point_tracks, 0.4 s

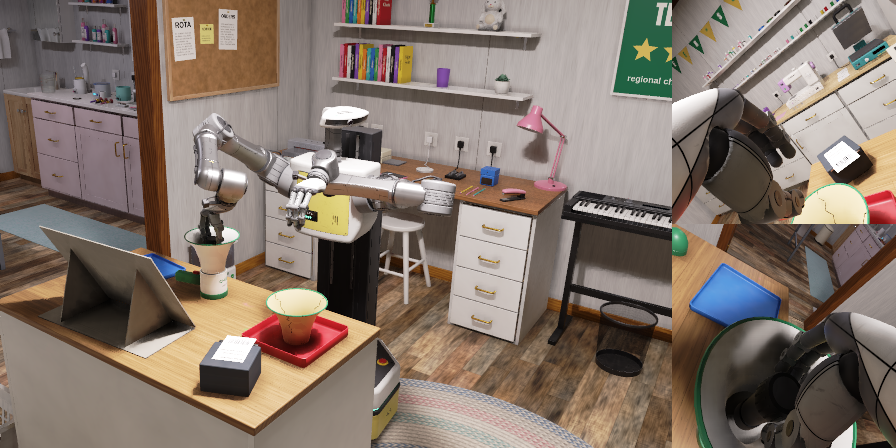R -376 52 1926, -2 94 34, -62 -28 74, 50, tips 13 17 133, 26 84 135, 7 84 136, -11 44 71. L -111 -2 1750, -18 97 -16, 25 20 95, 32, tips 15 -26 134, 25 -75 135, 7 -75 135, -11 -76 131. Base. Camera 881, 3 -94 -33
0: (209.9, 202.5, 1.885)
1: (217.3, 243.4, 1.900)
2: (206.4, 236.6, 1.952)
3: (0.013, 0.017, 0.133)
4: (0.026, 0.084, 0.135)
5: (0.007, 0.084, 0.136)
6: (-0.011, 0.044, 0.071)
10: (303.2, 180.6, 1.769)
11: (297.8, 224.1, 1.774)
12: (292.0, 220.2, 1.725)
13: (0.015, -0.026, 0.134)
14: (0.025, -0.075, 0.135)
15: (0.007, -0.075, 0.135)
16: (-0.011, -0.076, 0.131)
base: (0.000, 0.000, 0.000)

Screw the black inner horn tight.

0: (210.3, 202.0, 1.885)
1: (222.9, 240.0, 1.925)
2: (200.1, 239.1, 1.926)
3: (0.014, 0.018, 0.134)
4: (0.026, 0.083, 0.135)
10: (303.1, 180.6, 1.769)
11: (297.7, 224.0, 1.775)
12: (291.9, 220.1, 1.725)
13: (0.014, -0.026, 0.134)
